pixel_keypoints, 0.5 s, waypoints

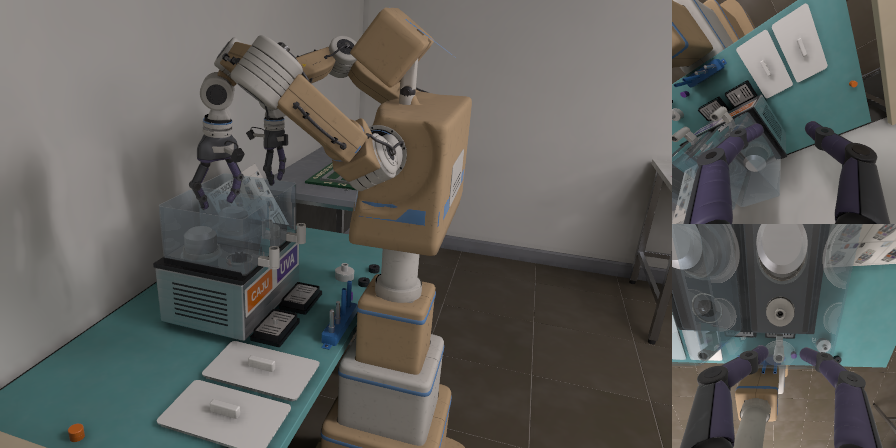R -179 -137 1611, -2 92 38, 34 -35 87, 36, tips 0 -26 146, 0 26 146. L -257 -53 1182, -9 90 43, -70 24 -67, 48, tips 0 33 146, 0 -32 146. Base. Camera 868, 3 -93 -37

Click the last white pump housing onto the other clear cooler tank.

R472381528469443525477434529t500500500i500500500 L382383500367467498396456502t500500499i500500500 B500500500
